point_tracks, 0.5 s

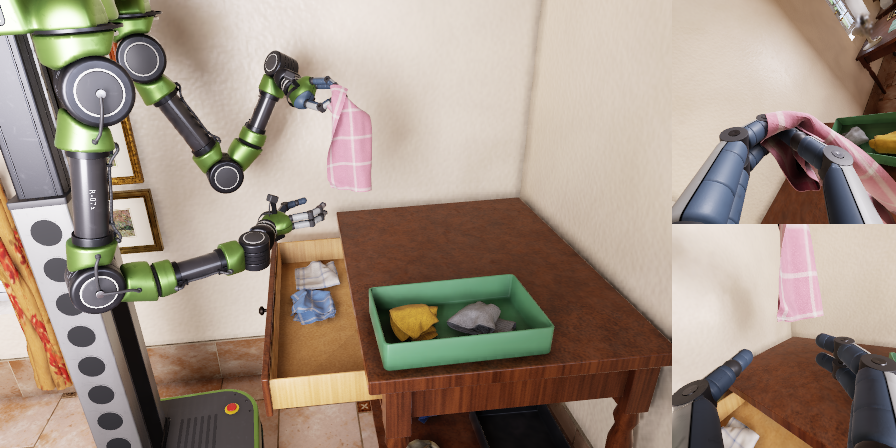R -66 -49 1350, 76 -41 51, 63 29 -72, 69, tips 0 -44 145, 12 43 147, -12 43 146. L 5 -327 1289, 82 21 -54, -33 93 -13, 0, tips 0 1 142, 12 -2 146, -12 -5 149. Base. Camera 1542, -5 -90 -43
0: (273.5, 223.1, 1.290)
1: (300.7, 200.4, 1.382)
2: (320.6, 209.4, 1.318)
3: (0.000, -0.044, 0.145)
4: (0.012, 0.043, 0.147)
5: (-0.012, 0.043, 0.146)
10: (300.5, 91.5, 1.354)
11: (335.8, 98.4, 1.288)
12: (338.4, 91.3, 1.291)
13: (0.000, 0.001, 0.142)
14: (0.012, -0.002, 0.146)
15: (-0.012, -0.005, 0.149)
base: (0.000, 0.000, 0.000)

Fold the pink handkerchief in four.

0: (278.5, 206.9, 1.324)
1: (309.3, 183.9, 1.402)
2: (325.4, 193.6, 1.332)
13: (0.000, -0.024, 0.125)
14: (0.012, 0.022, 0.131)
15: (-0.012, 0.024, 0.131)
